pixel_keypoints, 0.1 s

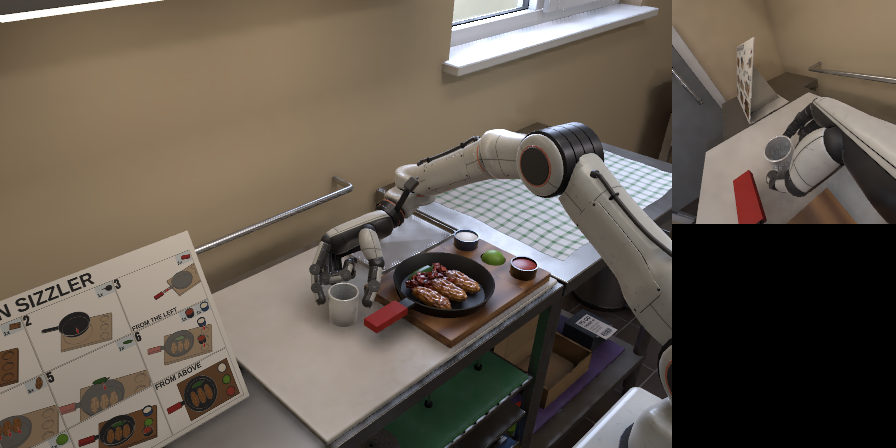R 16 140 1221, -7 92 -38, -100 -5 7, 44, tips 21 22 177, 21 111 178, 9 63 97, -15 59 85, -32 58 77. Base. Camera 798, 0 -87 -50

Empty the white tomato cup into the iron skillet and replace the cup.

R511515498526603497489600498t500493500i500508500m499499507r501497506l502498505 B500500500
